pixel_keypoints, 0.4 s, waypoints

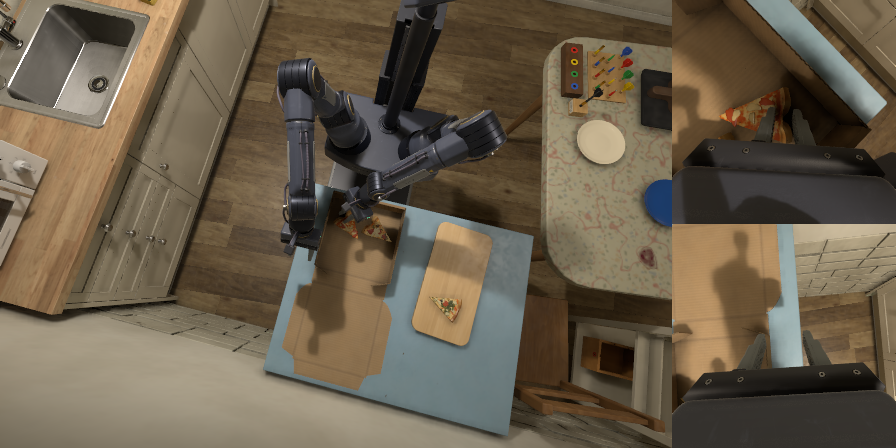R -112 95 987, -11 63 77, -97 -23 5, 53. L 32 -27 1133, -44 39 81, -46 -87 17, 24. Base. Camera 1969, 0 -20 -98

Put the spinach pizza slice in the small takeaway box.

R465509500475548500453539500 L528462445507475450515496448 B500500500
